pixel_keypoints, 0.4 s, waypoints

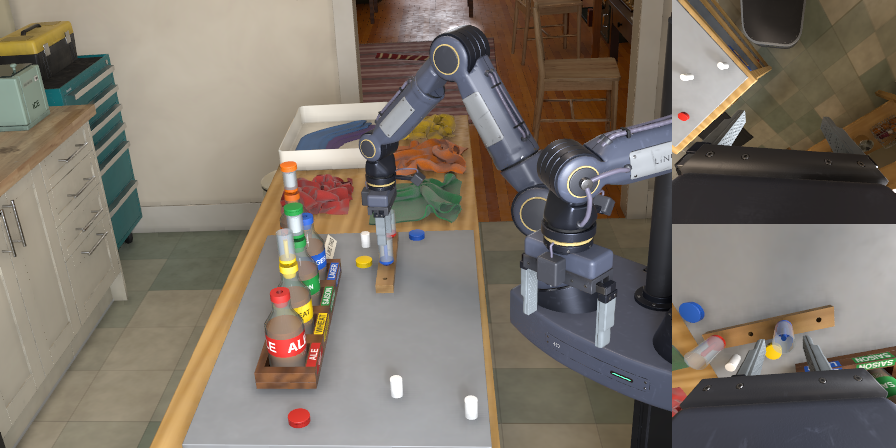R 113 23 1915, 8 90 43, -24 44 -87, 53. L 317 133 1142, 9 90 43, 63 29 -72, 110. Base. Camera 1829, -9 -90 -43

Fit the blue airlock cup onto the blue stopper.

R545463507551521507545543507 L729527500767669500689617500 B500500500
